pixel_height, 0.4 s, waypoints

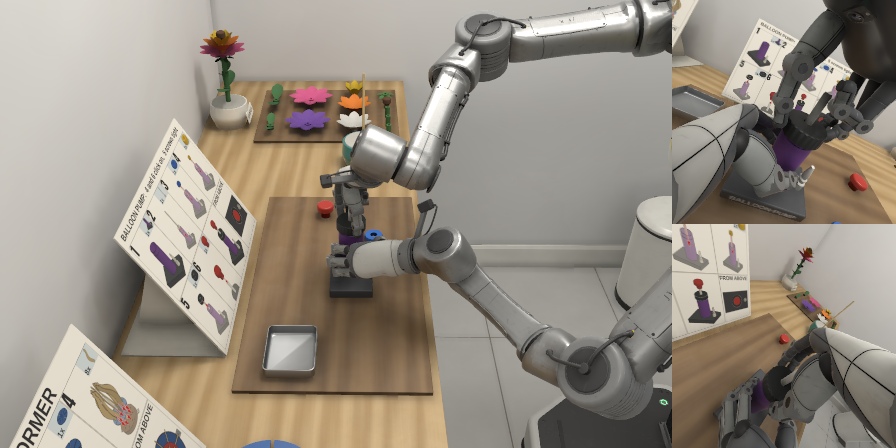R 14 756 1082, 0 100 0, -25 -1 97, 53, tips 13 14 134, 26 82 135, 7 83 136, -11 44 71. L 14 826 1083, -32 50 80, 93 0 37, 38, tips 14 -22 134, 26 -75 135, 7 -79 135, -11 -78 131. Base. Camera 906, -1 58 82, 100 2 0

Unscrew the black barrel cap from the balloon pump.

R349219150499435500482t503536491i498483497m499483495r500500495 L350251074500500500486t499466489i497519495m499513496r500505499 B500500500
